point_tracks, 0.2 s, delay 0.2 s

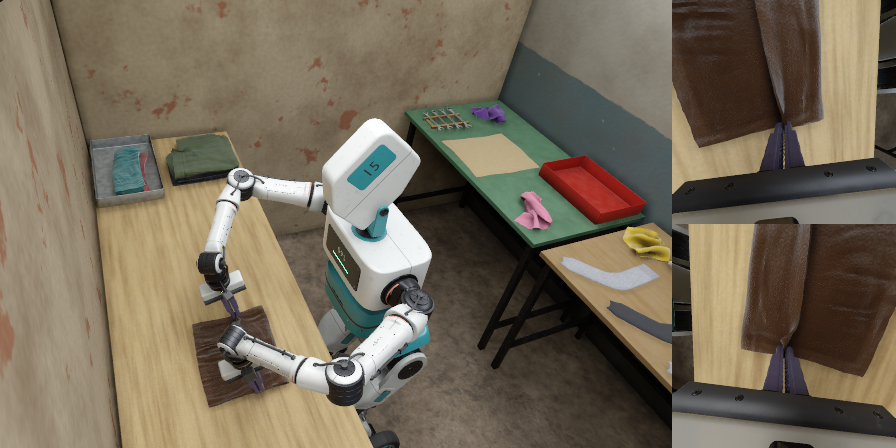R -322 286 1615, 13 68 73, -91 37 -18, 4. L -220 462 1431, 13 68 73, 91 -37 18, 4. Base. Camera 2134, 11 -75 -66
0: (223.4, 290.6, 1.528)
1: (237.9, 310.8, 1.617)
2: (230.6, 313.9, 1.613)
10: (246.5, 366.3, 1.344)
11: (261.5, 384.4, 1.433)
12: (253.6, 388.0, 1.429)
base: (0.000, 0.000, 0.000)

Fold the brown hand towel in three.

0: (222.7, 290.8, 1.527)
1: (239.5, 310.1, 1.618)
2: (225.6, 315.7, 1.609)
10: (245.9, 366.2, 1.343)
11: (263.4, 383.4, 1.434)
12: (248.0, 390.1, 1.425)
